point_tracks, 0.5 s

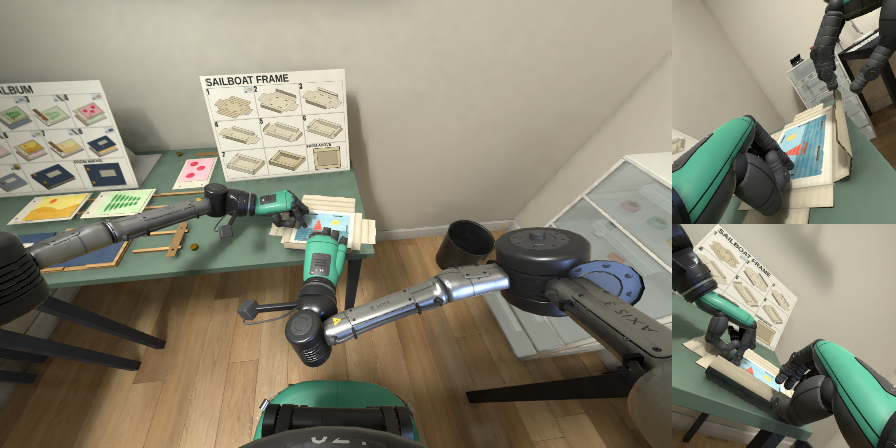R -33 58 509, 5 2 100, 9 -100 2, 15, tips 15 32 124, 21 61 125, 4 62 125, -12 62 122, -28 65 109. L -90 1 621, 54 51 67, -82 51 26, 0, tips 21 -44 80, 17 -47 124, 6 -44 74, -10 -40 66, -23 -39 59. Base. Head 1 41. Camera 490, 0 -63 -77
0: (312.6, 254.7, 0.389)
1: (319.9, 256.0, 0.508)
2: (321.3, 240.8, 0.509)
3: (0.015, 0.032, 0.124)
4: (0.021, 0.061, 0.125)
5: (0.004, 0.062, 0.125)
6: (-0.012, 0.062, 0.122)
7: (-0.028, 0.065, 0.109)
10: (271.1, 197.9, 0.540)
11: (299.8, 225.3, 0.623)
12: (305.4, 221.6, 0.618)
13: (0.021, -0.044, 0.080)
14: (0.017, -0.047, 0.124)
15: (0.006, -0.044, 0.074)
16: (-0.010, -0.040, 0.066)
17: (-0.023, -0.039, 0.059)
base: (0.000, 0.000, 0.000)
head: (0.013, 0.716)

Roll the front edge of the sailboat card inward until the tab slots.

0: (310.2, 287.4, 0.403)
1: (319.4, 269.6, 0.524)
2: (320.2, 255.5, 0.517)
3: (0.015, 0.031, 0.125)
4: (0.021, 0.060, 0.125)
5: (0.004, 0.061, 0.125)
10: (272.8, 201.5, 0.549)
11: (300.4, 228.4, 0.632)
12: (306.0, 224.8, 0.627)
13: (0.021, -0.045, 0.080)
14: (0.016, -0.048, 0.124)
15: (0.006, -0.044, 0.075)
head: (0.015, 0.716)
